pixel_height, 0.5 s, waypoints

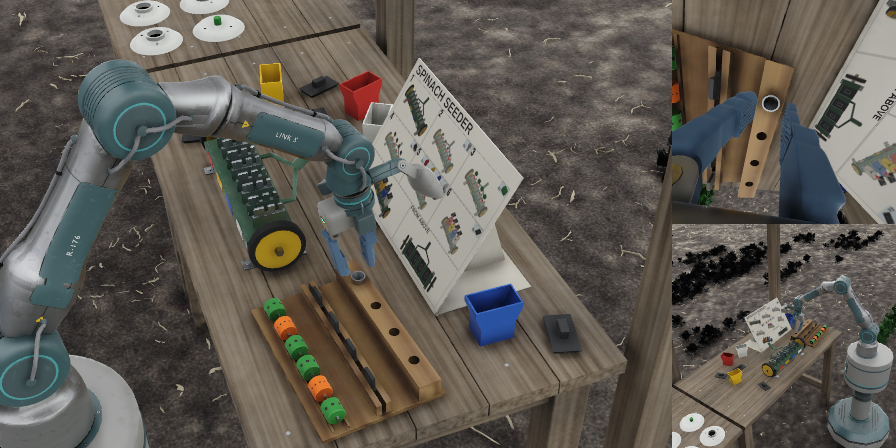R -1 1102 1210, 11 99 6, 91 -12 41, 35. Base. Camera 1196, -3 64 76, 100 5 0

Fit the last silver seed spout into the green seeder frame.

R363272059500500500500 B500500500
